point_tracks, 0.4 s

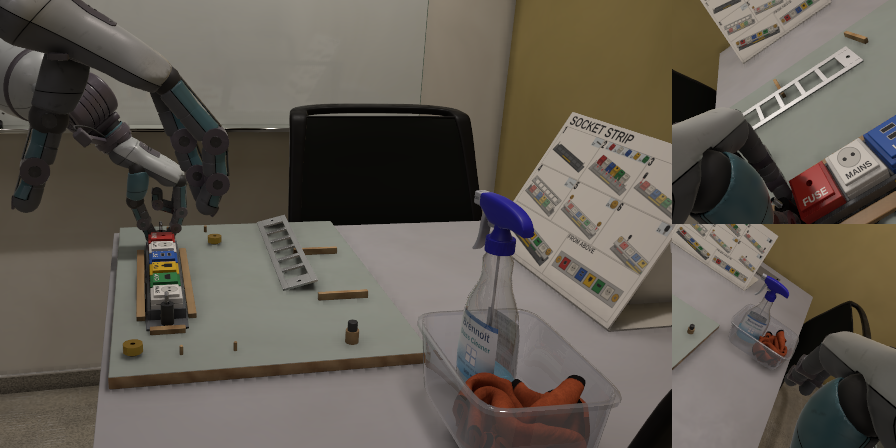R -181 -28 620, -5 95 31, 97 -3 24, 119, tips 21 -14 152, 30 130 154, 6 130 155. L -312 11 1324, -3 95 30, -97 4 -23, 3, tips 21 -42 153, 24 -74 155, 9 -55 79. Base. Camera 487, 5 -95 -31
0: (111.0, 41.5, 0.583)
1: (28.4, 191.0, 0.603)
2: (202.1, 187.7, 0.637)
3: (0.021, -0.014, 0.152)
4: (0.030, 0.130, 0.154)
5: (0.006, 0.130, 0.155)
10: (157.0, 163.5, 1.288)
11: (153.3, 229.7, 1.321)
12: (166.3, 229.1, 1.327)
13: (0.021, -0.042, 0.153)
14: (0.024, -0.074, 0.155)
15: (0.009, -0.055, 0.079)
base: (0.000, 0.000, 0.000)

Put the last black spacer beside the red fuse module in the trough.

0: (111.2, 41.6, 0.583)
1: (28.6, 191.0, 0.603)
2: (202.3, 187.7, 0.637)
10: (157.0, 164.0, 1.288)
11: (153.1, 230.2, 1.322)
12: (166.5, 229.6, 1.327)
13: (0.021, -0.041, 0.153)
14: (0.024, -0.075, 0.155)
